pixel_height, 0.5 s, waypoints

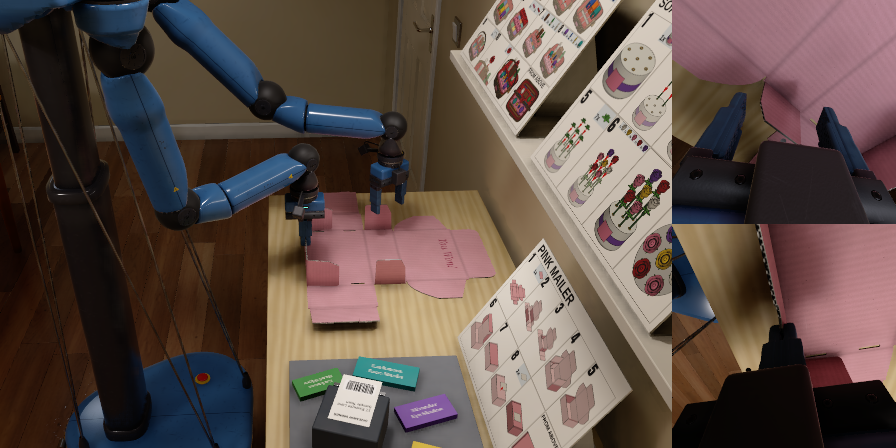R -63 970 1450, 1 100 0, 100 -1 7, 2. L 150 950 1595, 0 100 0, -79 0 -61, 75. Base. Camera 1049, 1 54 84, 100 -1 0

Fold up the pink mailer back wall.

R305245056500500501499 L383215060500503500500 B500500500
